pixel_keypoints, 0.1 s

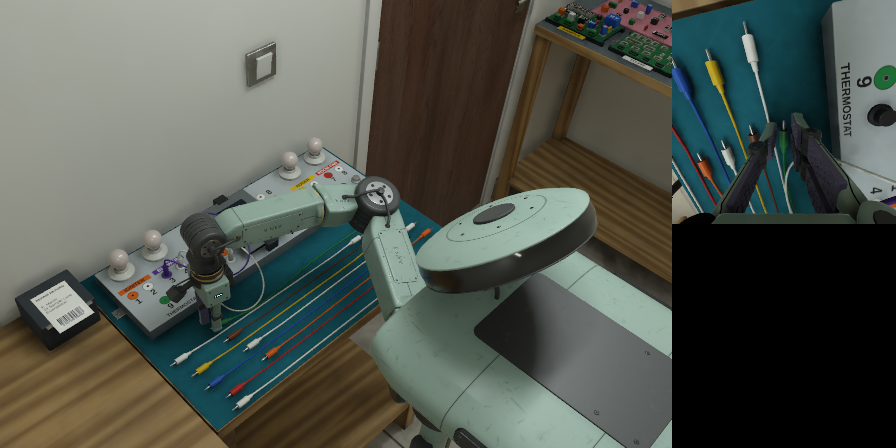R -255 198 1521, -4 71 70, -55 -60 58, 18. Base. Camera 2112, 5 -71 -70

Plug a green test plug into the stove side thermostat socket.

R379584508387650508379631508 B500500500
